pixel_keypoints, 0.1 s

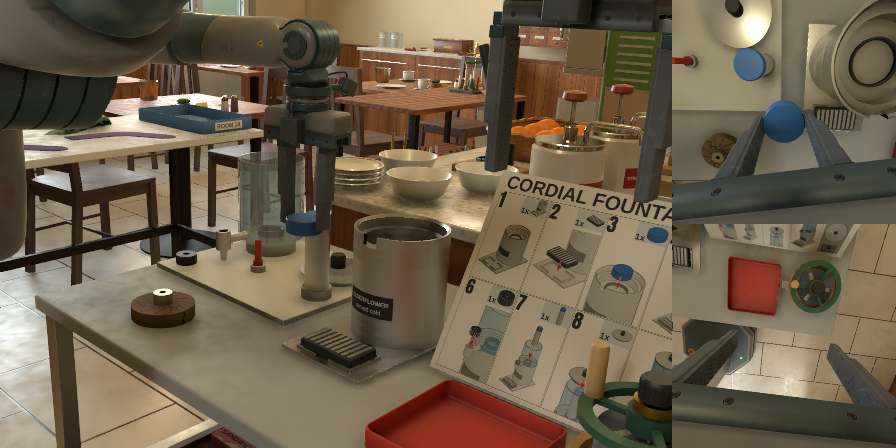R 198 -46 643, -3 96 28, 72 22 -66, 128. L -47 -9 1146, -3 96 29, 82 19 -55, 56. Base. Camera 1290, 3 -96 -28

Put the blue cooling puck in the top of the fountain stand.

R746204500655398500813443500 L500333467519457475475449461 B500500500
